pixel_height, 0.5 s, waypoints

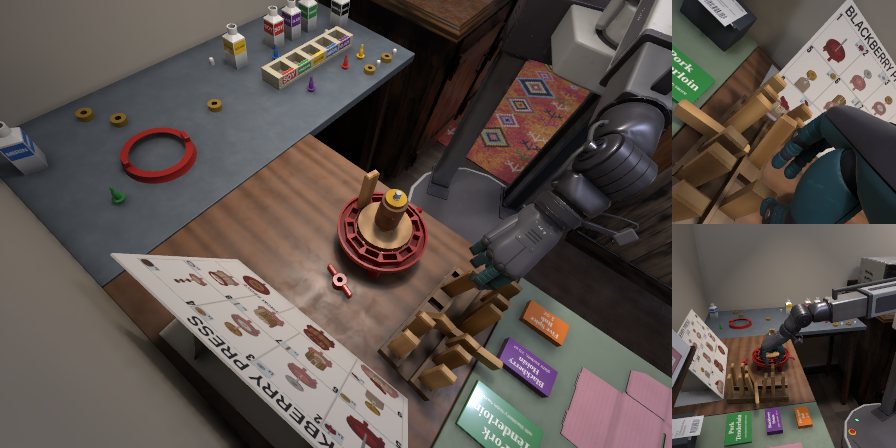R 308 488 221, -10 99 10, -72 0 -70, 28, tips 15 26 122, 23 69 123, 6 69 122, -8 31 78, -18 32 70. Base. Camera 641, 9 85 53, 99 -10 0

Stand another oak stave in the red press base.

R475276127500500499492t500506500i500496500m500495500r500500499l500500500 B500500500
